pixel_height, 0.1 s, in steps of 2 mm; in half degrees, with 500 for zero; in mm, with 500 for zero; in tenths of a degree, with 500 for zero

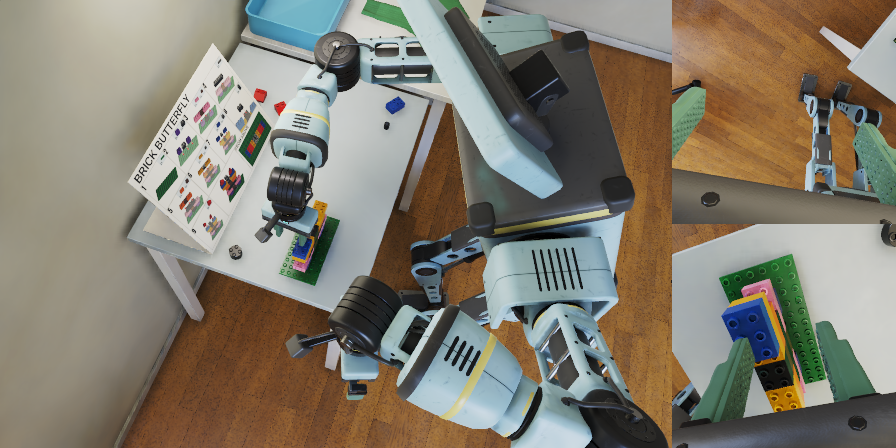R -44 1132 533, 1 100 -3, -92 2 39, 47. L 69 846 199, 0 100 0, -3 0 100, 110. Base. Camera 2023, 5 89 45, 100 -5 0

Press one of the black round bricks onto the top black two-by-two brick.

R267233442496519503502 L351353588500500500500 B500500500
